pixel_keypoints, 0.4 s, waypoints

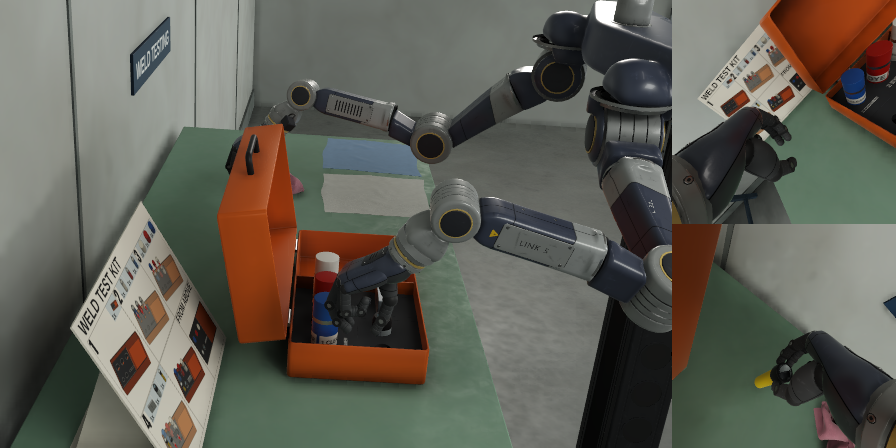R -200 -99 1959, -8 91 40, -100 -7 -3, 25, tips 15 27 124, 23 67 125, 6 67 125, -10 41 58, -21 40 53. L 38 147 1258, -7 91 40, 97 16 -20, 26, tips 15 -26 124, 23 -67 125, 6 -67 125, -10 -40 66, -22 -39 60. Base. Camera 837, 7 -91 -40

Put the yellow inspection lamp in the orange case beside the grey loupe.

R443332491447409491434407492t502519494i499491497m500491497r500502498l500501498 L531538500539651500512643500t500500500i500500500m500500500r500500500l501500499 B500500500
